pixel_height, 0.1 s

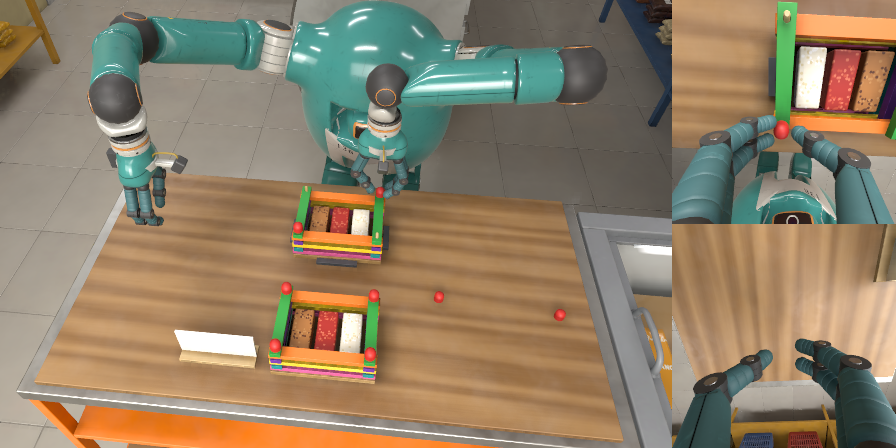R -319 687 653, 0 100 0, -10 0 -100, 24, tips 0 -21 145, 12 20 147, -12 20 146. L 90 734 758, 1 100 0, -99 1 11, 17, tips 0 17 144, 12 -16 146, -12 -18 146. Base. Camera 839, 0 74 67, 100 0 0

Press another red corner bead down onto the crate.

R155208152500500500499t500500500i500501500m500500500 L383182118500500500506t500503500i500497500m500499500
